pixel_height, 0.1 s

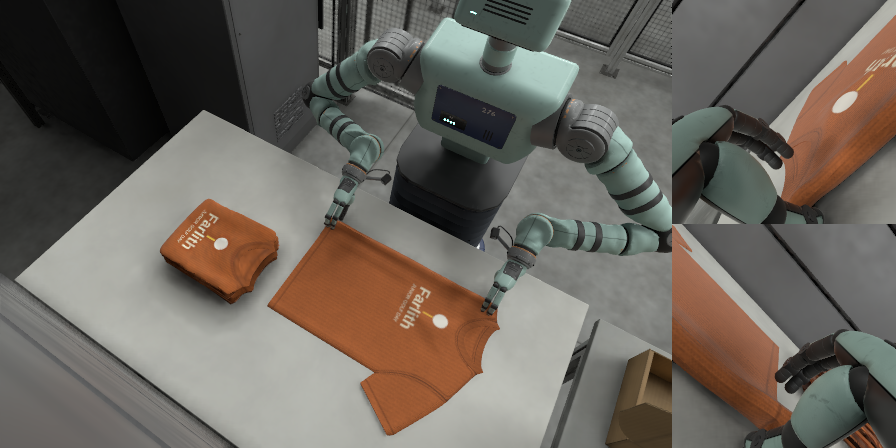R 20 1001 639, -25 87 -43, -46 -49 -74, 46, tips 12 9 105, 17 68 105, 3 68 106. L 377 1000 413, -27 87 -41, 46 50 74, 46, tips 12 -9 105, 18 -67 105, 3 -68 105. Base. Camera 1028, 2 85 53, 100 -2 0

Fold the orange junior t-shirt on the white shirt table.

R335219028499501501502t500499500m500501500 L489301028499500500501t501501500i500499500 B500500500
